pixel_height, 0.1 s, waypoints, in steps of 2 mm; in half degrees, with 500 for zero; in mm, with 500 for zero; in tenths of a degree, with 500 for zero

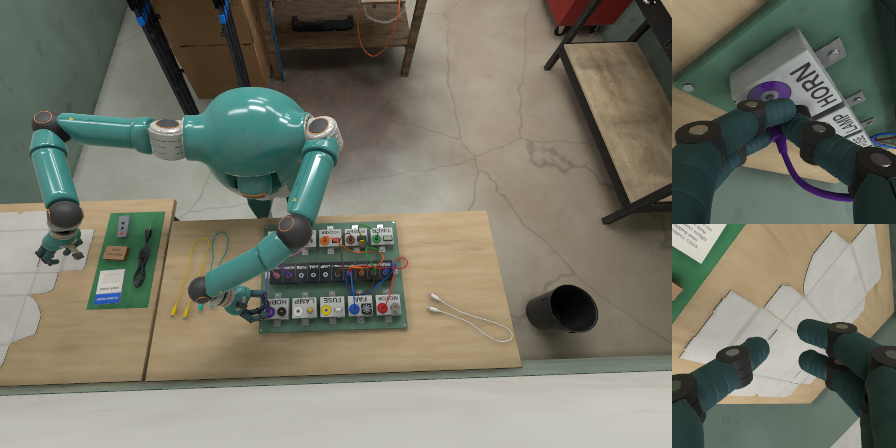R -852 935 280, -60 76 -24, -44 -57 -69, 18, tips 0 -18 146, 12 17 147, -12 17 147. L -236 1056 137, 56 82 -10, 52 -25 82, 0, tips 0 7 144, 12 -1 144, -12 -15 148. Base. Camera 1951, -1 93 38, 100 1 0

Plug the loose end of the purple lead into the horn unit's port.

R059254508500500500499t500500500i500500500m500500500 L264307444t500493497i500503499m500512496 B500500500
